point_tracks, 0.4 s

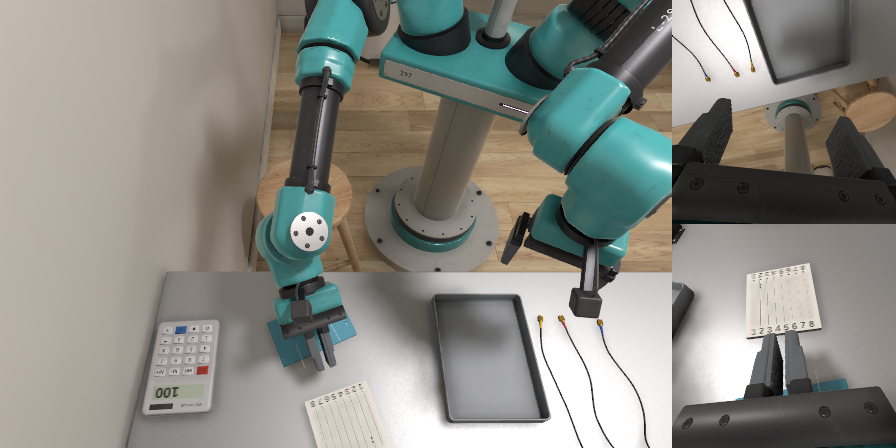R -19 199 655, 28 96 2, -94 28 -20, 7. L 285 54 588, -1 55 84, -90 -38 23, 94. Camera 712, 1 -55 -84
0: (299.2, 279.8, 0.653)
1: (330.8, 353.7, 0.658)
2: (313.6, 360.0, 0.652)
10: (593.0, 212.4, 0.488)
11: (505.8, 246.8, 0.601)
12: (591.9, 280.6, 0.575)

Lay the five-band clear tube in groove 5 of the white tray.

0: (268.2, 251.9, 0.695)
1: (300.2, 321.2, 0.697)
2: (283.0, 327.5, 0.691)
10: (592.7, 212.4, 0.488)
11: (505.6, 246.8, 0.602)
12: (591.7, 280.6, 0.575)
